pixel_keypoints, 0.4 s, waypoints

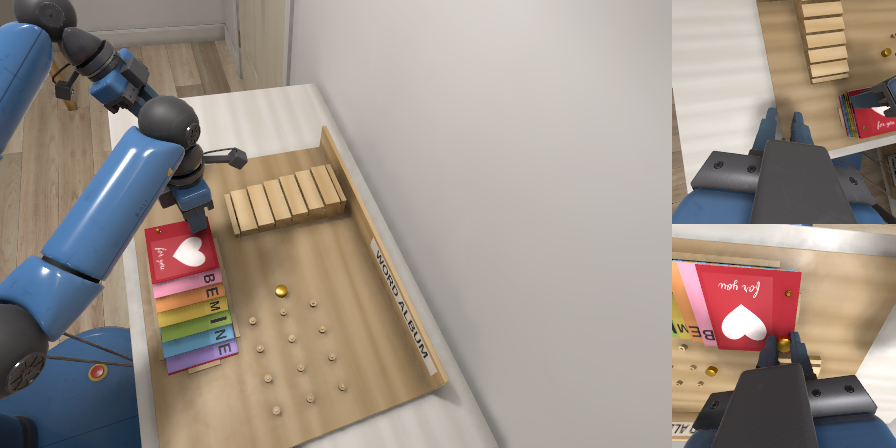R -254 -9 716, -14 55 82, -57 -73 39, 21. L -320 -193 744, 45 50 74, 0 83 -56, 24. Base. Camera 692, 14 -55 -82

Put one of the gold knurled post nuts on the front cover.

R347427502356498505362485499 L273269500 B500500500
